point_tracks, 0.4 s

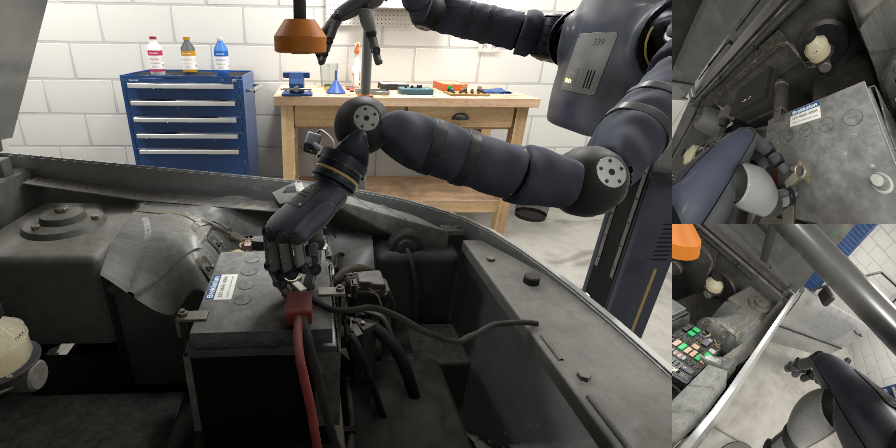R 29 -345 866, -1 91 41, -100 1 -5, 96, tips 15 -12 123, 21 106 124, 4 106 125, -13 107 122, -28 104 102. L -50 78 549, 6 95 30, 84 -21 51, 8, tips 15 -31 125, 15 -64 126, 6 -44 74, -10 -40 66, -21 -39 60. Camera 1173, 1 -91 -41
0: (350.7, -7.6, 0.817)
1: (376.6, 58.2, 0.869)
2: (321.2, 57.5, 0.863)
3: (0.015, -0.012, 0.123)
4: (0.021, 0.106, 0.124)
5: (0.004, 0.106, 0.125)
6: (-0.013, 0.107, 0.122)
7: (-0.028, 0.104, 0.102)
10: (288.6, 193.7, 0.513)
11: (306.1, 279.1, 0.556)
12: (287.4, 285.1, 0.542)
13: (0.015, -0.031, 0.125)
14: (0.015, -0.064, 0.126)
15: (0.006, -0.044, 0.074)
16: (-0.010, -0.040, 0.066)
17: (-0.021, -0.039, 0.060)

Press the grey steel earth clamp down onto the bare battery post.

0: (350.3, -7.4, 0.817)
1: (376.2, 58.4, 0.869)
2: (320.9, 57.7, 0.863)
10: (288.3, 196.9, 0.513)
11: (305.4, 282.2, 0.555)
12: (288.3, 287.7, 0.542)
13: (0.015, -0.029, 0.124)
14: (0.016, -0.054, 0.126)
15: (0.006, -0.044, 0.073)
